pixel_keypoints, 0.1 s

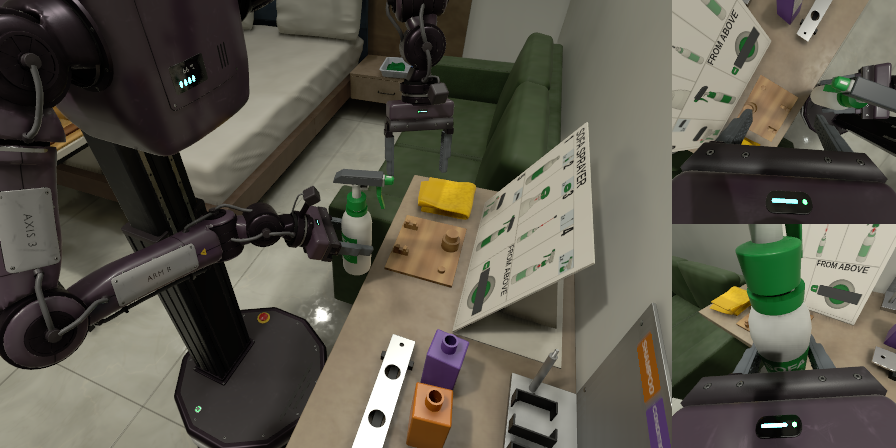R 51 30 809, 89 14 43, 25 64 -72, 59. L 153 -108 748, 5 90 44, -100 6 -2, 90. Base. Camera 1522, -4 -74 -67

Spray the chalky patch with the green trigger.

R470510497519505493530538502 L582317498551417498608412498 B486505523
